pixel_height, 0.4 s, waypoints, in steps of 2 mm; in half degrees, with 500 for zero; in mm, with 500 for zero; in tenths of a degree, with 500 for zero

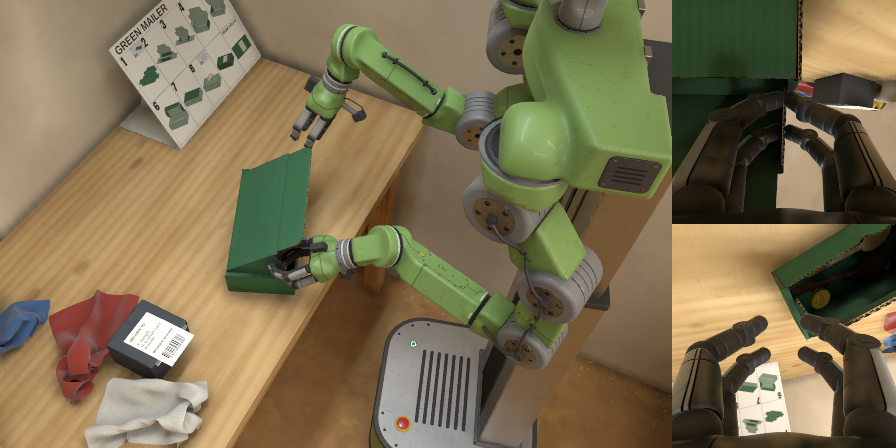R -37 1089 1096, -37 93 -5, -41 -22 -89, 30, tips 18 -23 147, 18 23 147, -18 22 146, -18 -23 146. L -94 1186 809, -88 46 11, -8 9 -99, 0, tips 18 6 146, 18 -6 145, -18 -6 145, -18 6 143. Base. Camera 2113, 2 79 61, 100 -2 0

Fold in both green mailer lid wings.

R299140518450564476499t500500500i500500500m500501500r500500500 L276267461500500498500t500471480i500538472m500535476r500472481 B500500500
